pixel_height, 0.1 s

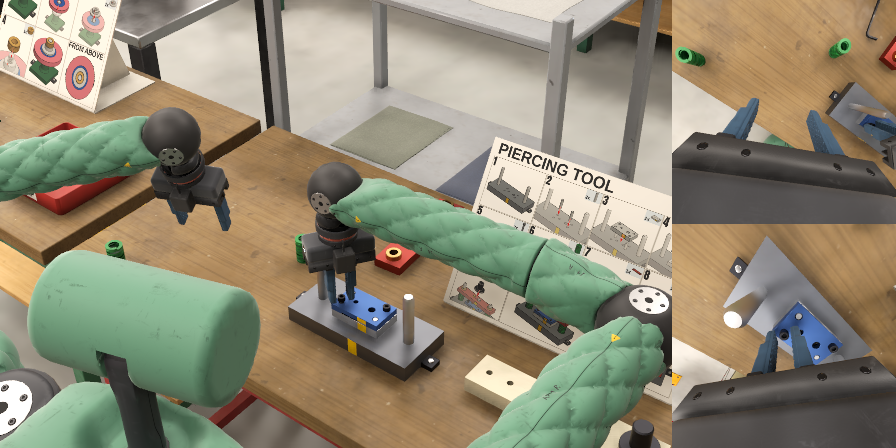R -38 1071 1271, 0 100 1, 97 0 26, 20. L -264 965 1349, 8 95 29, 96 0 -29, 68. Camera 1149, -3 59 81, 100 4 0

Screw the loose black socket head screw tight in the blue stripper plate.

R340293076499445500500 L203219182500500500500
